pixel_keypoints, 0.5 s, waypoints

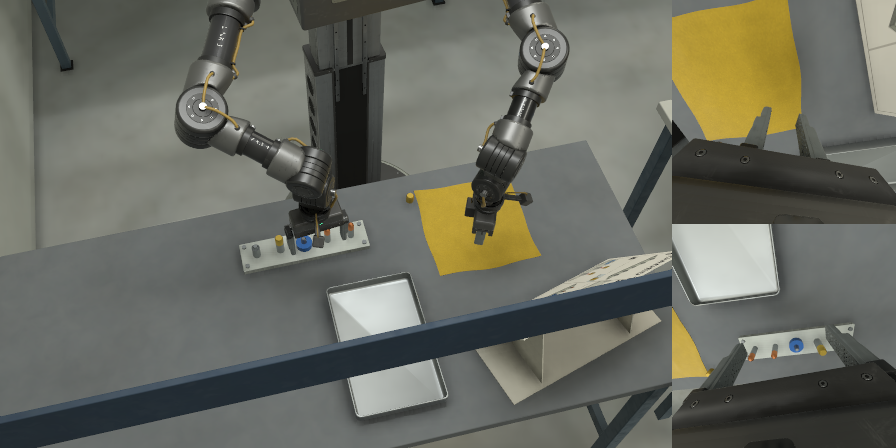R -41 40 1789, 3 55 84, -95 28 -15, 110. L 341 19 1858, 2 55 84, -20 82 -53, 36. Base. Camera 1690, -3 -55 -84

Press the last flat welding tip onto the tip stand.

R478481500508513500454536500 L649468500 B511501599
